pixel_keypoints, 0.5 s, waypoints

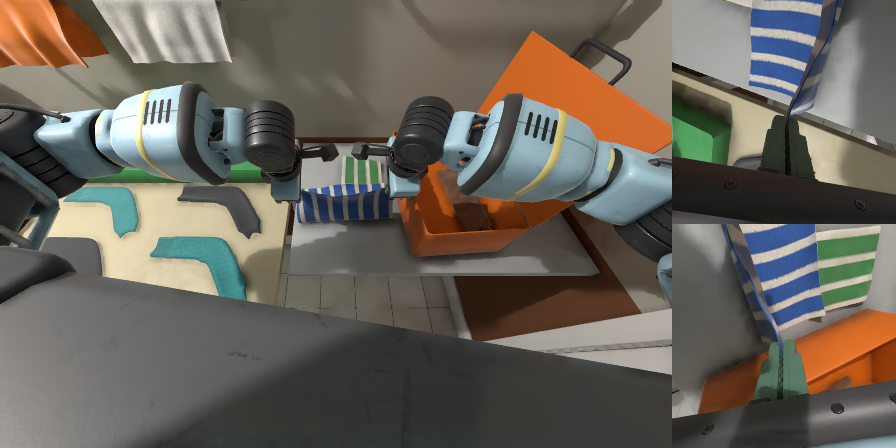R 127 -85 524, 1 22 98, -2 -98 22, 2. L -93 -78 520, 0 21 98, 2 98 -21, 2. Base. Head 9 57. Camera 1308, 0 -54 -84

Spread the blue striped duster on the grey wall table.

R567460518553489515552480512 L450464517460493515460484512 B500500500 E500500
